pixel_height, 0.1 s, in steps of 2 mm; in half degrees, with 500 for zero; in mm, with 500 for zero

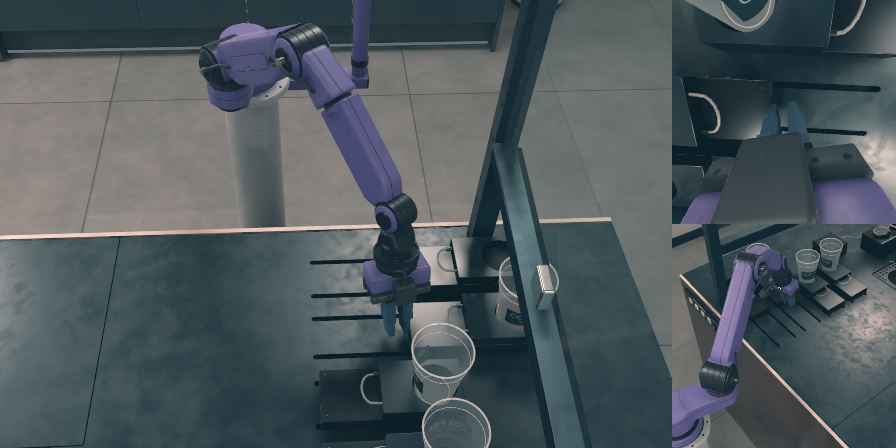R 113 1012 645, 7 96 -26, -96 -1 -27, 15. Camera 1942, 1 76 65, 100 -1 0

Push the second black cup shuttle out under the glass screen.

R399323465500499499501
